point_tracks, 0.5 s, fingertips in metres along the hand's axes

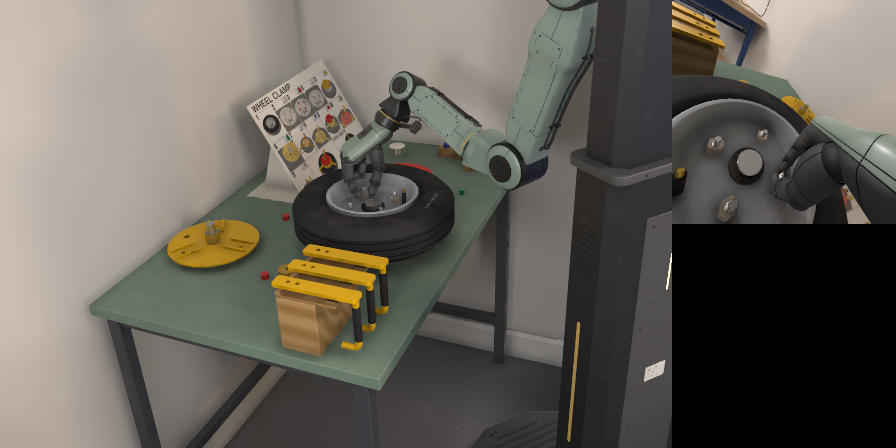R 68 -82 1831, 8 88 47, -98 15 -12, 5, tips 21 39 149, 21 73 150, 8 54 84, -13 50 74. Base. Camera 1647, -8 -88 -47
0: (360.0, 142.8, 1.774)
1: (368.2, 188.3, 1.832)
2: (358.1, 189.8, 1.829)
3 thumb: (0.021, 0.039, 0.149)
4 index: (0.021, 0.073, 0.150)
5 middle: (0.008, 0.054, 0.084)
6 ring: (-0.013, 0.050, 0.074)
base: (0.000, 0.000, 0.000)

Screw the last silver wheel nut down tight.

0: (360.0, 142.6, 1.774)
1: (369.0, 188.0, 1.832)
2: (357.4, 189.8, 1.829)
3 thumb: (0.010, 0.038, 0.148)
4 index: (0.031, 0.075, 0.150)
5 middle: (0.008, 0.054, 0.083)
6 ring: (-0.014, 0.050, 0.074)
